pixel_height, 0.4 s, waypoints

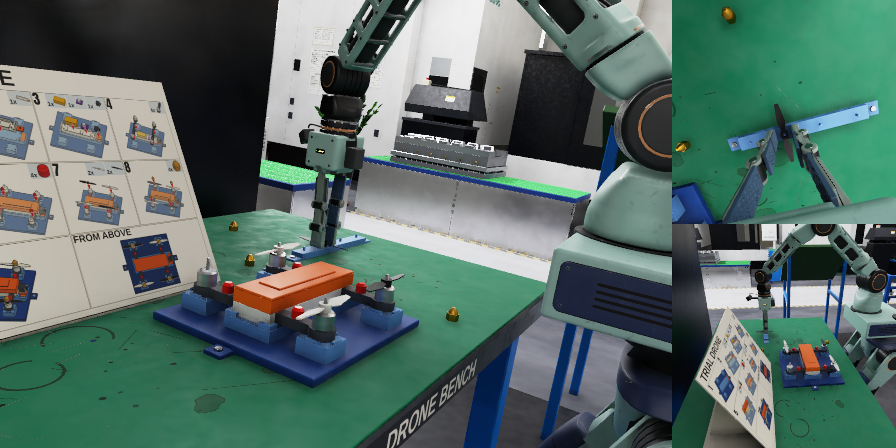R 13 254 1087, 0 100 0, 54 0 84, 26. Base. Camera 287, 3 21 98, 99 -13 0

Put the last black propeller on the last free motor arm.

R323233034500500500482 B500500500
